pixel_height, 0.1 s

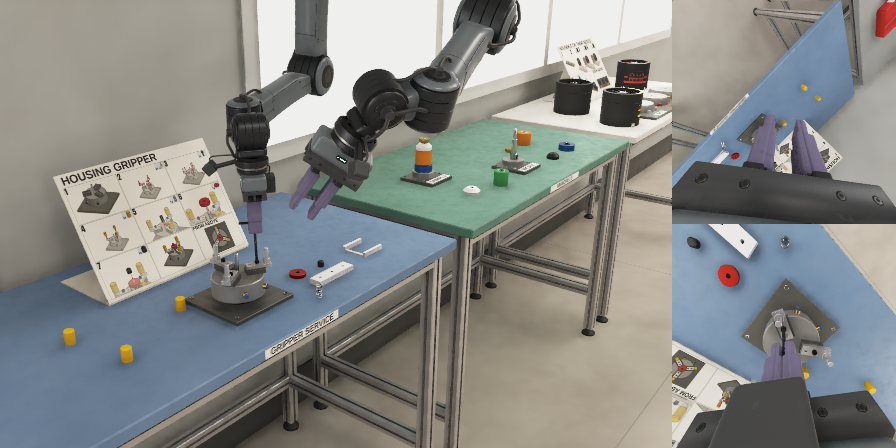R -178 560 1438, 0 100 0, 18 0 -98, 4. L -53 381 1072, -55 82 15, -83 -55 -4, 22. Base. Camera 727, 0 36 93, 100 1 0

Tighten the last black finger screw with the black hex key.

R254226166499556500499 L304204346 B500500500
